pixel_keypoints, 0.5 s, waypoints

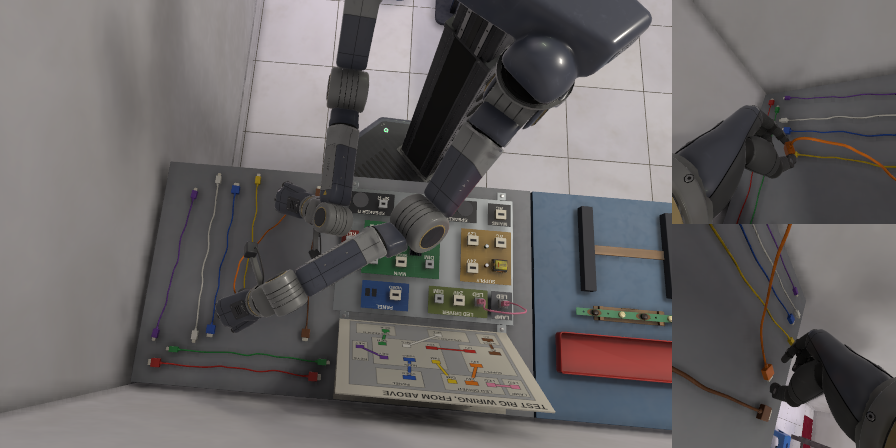R -106 -63 1213, 7 -23 97, -99 -17 3, 23, tips 15 21 124, 15 73 126, 6 43 74, -10 40 66, -21 39 60. L -221 173 1053, -9 7 99, 91 -41 10, 9, tips 15 -29 125, 16 -61 126, 7 -44 65, -10 -42 58, -22 -41 52. Base. Camera 1206, 1 -24 -97

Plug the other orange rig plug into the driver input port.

R439464505456454504443449504t500500500i500499500m500500500r500500500l500500499 L375600506389592505380596506t501494499i501507498m500500500r500500500l500500500 B492504531
